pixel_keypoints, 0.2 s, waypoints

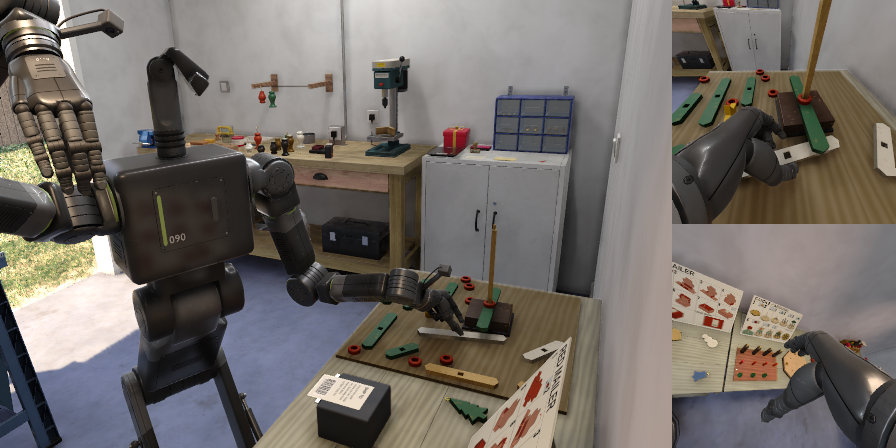R -305 -62 630, 4 94 33, 60 25 -76, 96, tips 15 -12 123, 21 106 124, 4 106 125, -13 107 122, -28 104 102. L 314 254 1334, 62 77 10, -26 33 -91, 27, tips 15 -17 124, 15 -76 125, 6 -44 74, -10 -40 66, -21 -39 59. Base. Camera 739, -4 -94 -33

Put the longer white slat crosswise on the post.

R226266500 L593595500621654503622643498t500498500i500501500m500500501r500500500l500500500
